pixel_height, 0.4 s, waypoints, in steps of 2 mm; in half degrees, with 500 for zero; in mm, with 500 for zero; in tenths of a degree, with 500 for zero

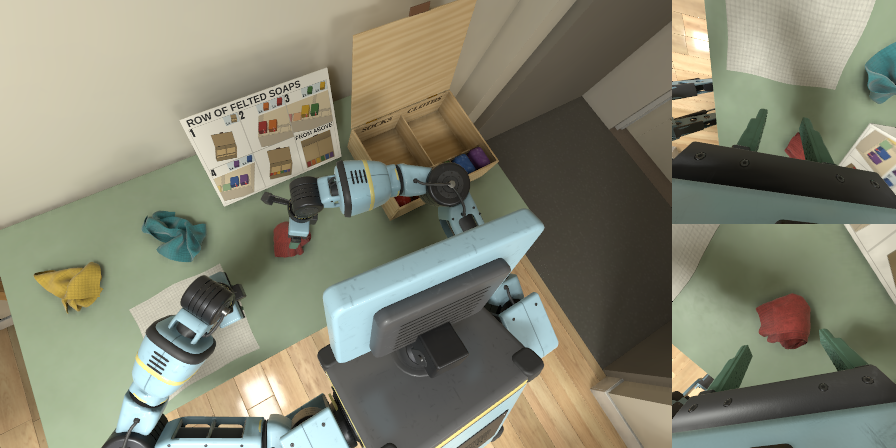R -22 919 277, -14 99 -5, 2 6 100, 95. L -162 881 78, 5 99 9, -46 -6 89, 46. Base. Camera 1868, 10 95 30, 99 -10 0

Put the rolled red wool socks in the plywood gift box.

R288229469508465485500 L233298493500500500500 B500500500
